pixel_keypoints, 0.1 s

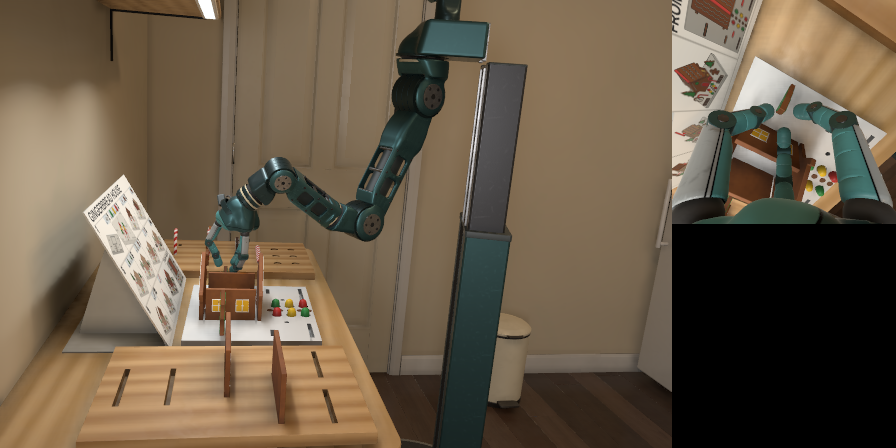R -248 89 1407, -24 91 33, 97 19 18, 28, tips 0 -22 153, 19 11 152, -19 11 152. Base. Camera 513, 7 -97 -22

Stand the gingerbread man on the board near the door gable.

R403483499382551499405557500t500500500i501500500m500500500 B500500500
